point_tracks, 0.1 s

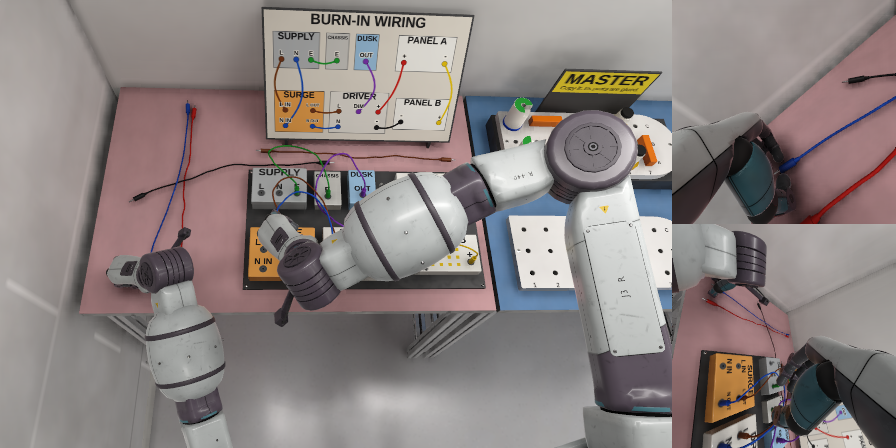R -79 33 1052, 27 4 96, -73 -64 23, 33, tips 21 31 153, 34 84 155, 9 85 155. L -467 143 1229, -8 42 90, 98 20 0, 10, tips 24 -36 133, 26 -79 135, 9 -54 93. Base. Camera 1201, 7 -41 -91
0: (274.4, 238.6, 0.936)
1: (306.0, 247.4, 1.046)
2: (287.7, 230.9, 1.058)
3: (0.021, 0.031, 0.153)
4: (0.034, 0.084, 0.155)
5: (0.009, 0.085, 0.155)
10: (127.2, 265.0, 1.121)
11: (147.5, 283.4, 1.229)
12: (135.4, 280.9, 1.229)
13: (0.024, -0.036, 0.133)
14: (0.026, -0.079, 0.135)
15: (0.009, -0.054, 0.093)
base: (0.000, 0.000, 0.000)

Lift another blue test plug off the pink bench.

0: (274.0, 238.8, 0.936)
1: (305.7, 247.5, 1.046)
2: (287.4, 230.9, 1.058)
3: (0.022, 0.031, 0.153)
10: (127.8, 265.1, 1.123)
11: (148.2, 283.5, 1.231)
12: (136.0, 281.1, 1.231)
